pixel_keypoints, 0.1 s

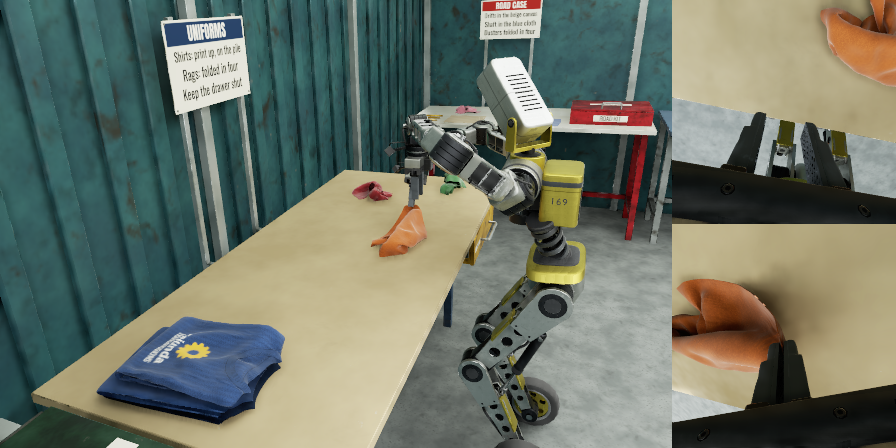R 288 -77 2055, -12 99 -2, 38 7 92, 3. L 249 -95 1651, 6 93 37, 41 -36 84, 36. Base. Camera 1620, -5 -93 -37

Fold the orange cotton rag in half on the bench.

R580426513574471511577473516 L581393509583445509579454509
